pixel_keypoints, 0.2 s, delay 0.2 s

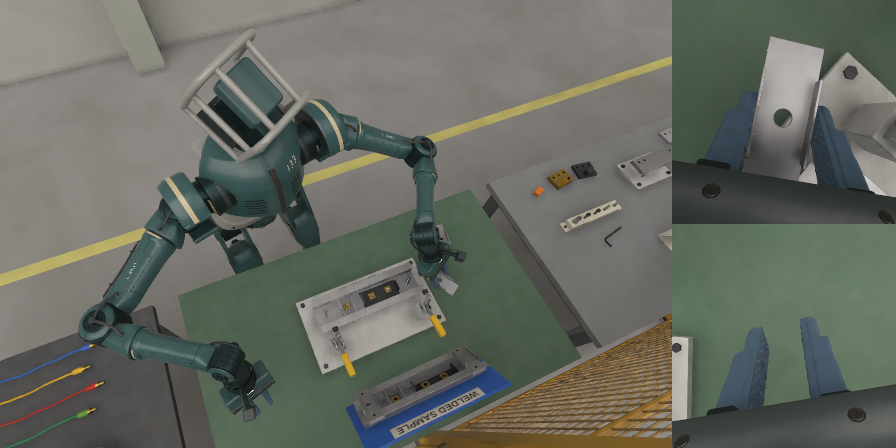R -178 435 952, 23 72 66, -79 54 -31, 25. L 321 169 1210, 37 67 65, -61 70 -37, 39. Base. Camera 2067, 3 -46 -89

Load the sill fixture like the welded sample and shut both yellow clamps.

R407733500 L581529490581579489593567482 B500500500
